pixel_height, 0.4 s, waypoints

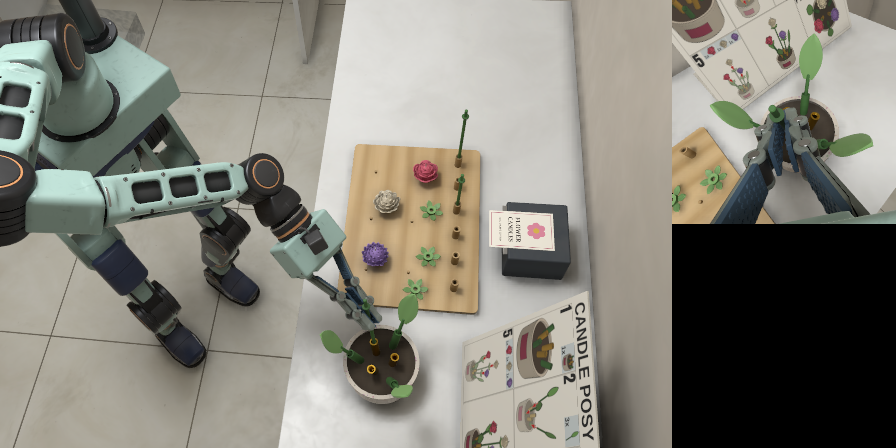R -23 1005 388, 56 61 -55, -64 -11 -76, 5. Camera 1162, -6 87 48, 100 7 0

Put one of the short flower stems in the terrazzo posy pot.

R368323135500500500495
